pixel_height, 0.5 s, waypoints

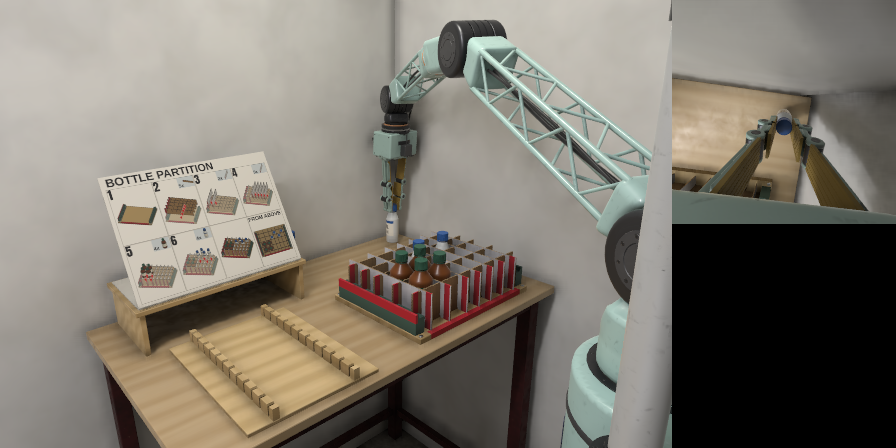R 170 484 1673, -4 100 4, 78 0 62, 28. Camera 620, -1 31 95, 100 4 0

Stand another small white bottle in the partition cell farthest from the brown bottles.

R397186200500500500491
